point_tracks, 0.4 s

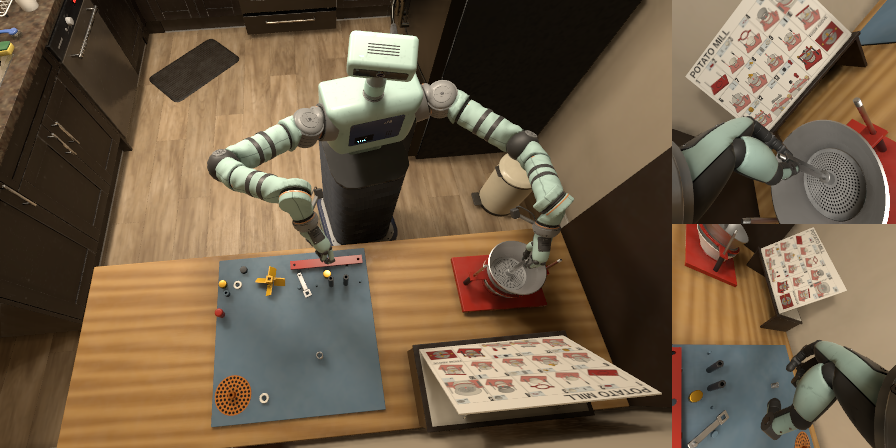R -46 80 981, -12 48 87, 64 71 -30, 28, tips 13 12 90, 13 67 92, 5 36 62. L 550 109 1032, 1 43 90, -3 -90 43, 0, tips 13 -31 104, 13 -49 105, 5 -37 53. Base. Camera 1207, -1 -43 -90
0: (322.0, 232.2, 0.876)
1: (312.9, 245.9, 0.988)
2: (323.7, 258.5, 0.973)
3: (0.013, 0.012, 0.090)
4: (0.013, 0.067, 0.092)
5: (0.005, 0.036, 0.062)
10: (546.6, 245.2, 0.924)
11: (523.9, 257.3, 1.037)
12: (525.7, 263.8, 1.028)
13: (0.013, -0.031, 0.104)
14: (0.013, -0.049, 0.105)
15: (0.005, -0.037, 0.053)
base: (0.000, 0.000, 0.000)

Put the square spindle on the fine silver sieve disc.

0: (321.9, 232.2, 0.876)
1: (312.8, 245.8, 0.988)
2: (323.7, 258.5, 0.973)
3: (0.012, 0.011, 0.090)
5: (0.005, 0.037, 0.062)
10: (543.5, 246.5, 0.938)
11: (521.4, 258.3, 1.051)
12: (523.2, 264.8, 1.042)
13: (0.014, -0.039, 0.102)
14: (0.015, -0.041, 0.103)
